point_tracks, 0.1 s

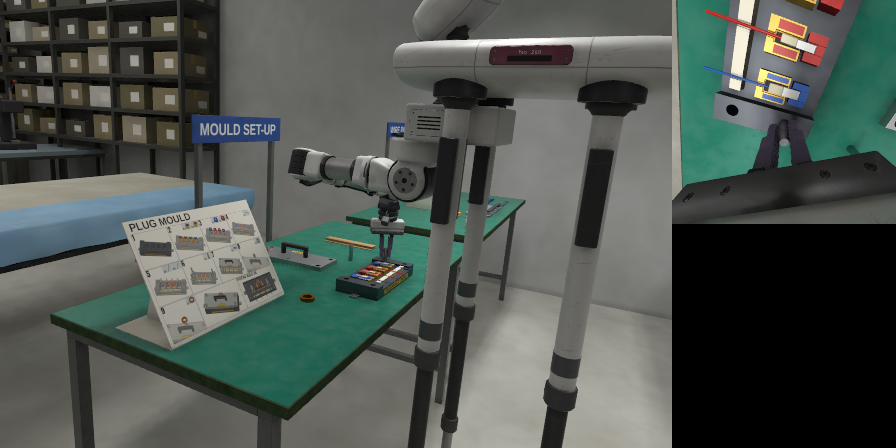R 171 102 1676, -5 97 22, -100 -5 -3, 15. Base. Camera 523, 6 -97 -22
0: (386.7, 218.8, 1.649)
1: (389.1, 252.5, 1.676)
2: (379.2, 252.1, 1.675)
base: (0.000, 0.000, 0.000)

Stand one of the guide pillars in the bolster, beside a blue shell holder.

0: (386.6, 221.0, 1.651)
1: (391.0, 254.8, 1.679)
2: (376.8, 254.2, 1.677)
